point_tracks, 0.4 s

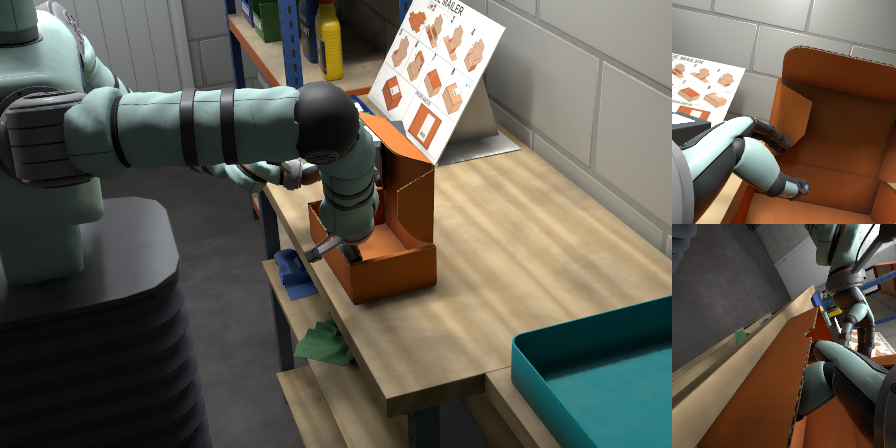R 37 72 1474, 31 78 54, -27 -47 84, 50, tips 12 7 105, 17 69 106, 3 71 106. L 50 -59 1529, 74 60 -30, -67 61 -43, 46, tips 13 -8 105, 18 -65 105, 4 -70 105. Base. Camera 1659, -7 -87 -49
0: (334.4, 209.2, 1.409)
1: (363.7, 278.1, 1.444)
2: (351.4, 256.2, 1.503)
3: (0.012, 0.007, 0.105)
4: (0.017, 0.069, 0.106)
5: (0.003, 0.071, 0.106)
10: (312.9, 147.9, 1.565)
11: (351.7, 199.9, 1.514)
12: (377.2, 176.9, 1.543)
13: (0.013, -0.008, 0.105)
14: (0.018, -0.065, 0.105)
15: (0.004, -0.070, 0.105)
base: (0.000, 0.000, 0.000)

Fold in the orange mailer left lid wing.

0: (335.1, 215.3, 1.414)
1: (364.1, 284.0, 1.449)
2: (351.6, 261.8, 1.508)
3: (0.014, 0.010, 0.104)
4: (0.021, 0.076, 0.106)
10: (316.3, 150.5, 1.558)
11: (358.3, 202.2, 1.510)
12: (383.1, 176.5, 1.541)
13: (0.013, -0.007, 0.105)
14: (0.018, -0.070, 0.105)
base: (0.000, 0.000, 0.001)
